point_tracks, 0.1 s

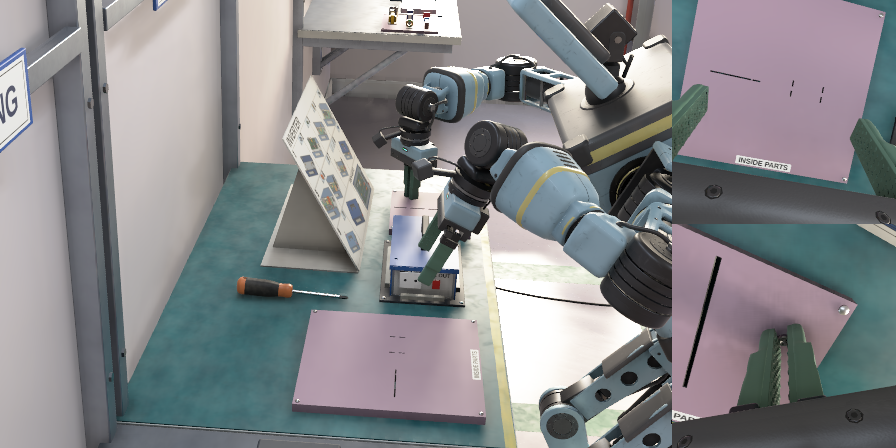R 168 -70 2251, -3 91 42, -53 -36 77, 8. L 141 54 1558, -45 80 40, 8 -41 91, 110. Base. Camera 877, 3 -91 -41
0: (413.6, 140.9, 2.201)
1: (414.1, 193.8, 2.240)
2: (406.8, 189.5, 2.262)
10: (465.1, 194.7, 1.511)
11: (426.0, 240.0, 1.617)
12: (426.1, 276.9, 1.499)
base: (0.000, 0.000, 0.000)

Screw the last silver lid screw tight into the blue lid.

0: (413.6, 139.3, 2.200)
1: (413.2, 191.7, 2.242)
2: (407.9, 188.6, 2.257)
10: (464.9, 194.5, 1.511)
11: (425.9, 239.8, 1.617)
12: (426.0, 276.7, 1.499)
